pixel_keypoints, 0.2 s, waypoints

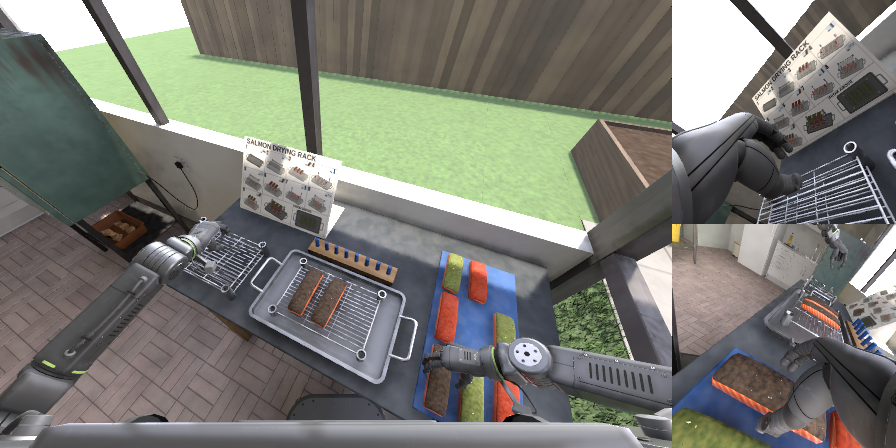R 260 373 549, -16 78 60, -89 -38 26, 64, tips 13 1 105, 20 77 105, 5 78 105, -8 34 55, -18 32 50. L -332 46 657, 1 32 95, -14 94 -31, 27, tips 13 -20 104, 20 -59 105, 6 -59 105, -8 -33 56, -18 -33 50. Base. Head 0 49. Camera 699, 0 -66 -75

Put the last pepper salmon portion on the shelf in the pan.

R627696517622742514585712517t500500500i500500500m500500500r500500500l501500500 L363504500384531502388513498t500499500i500499500m500499500l500500500 B500500500
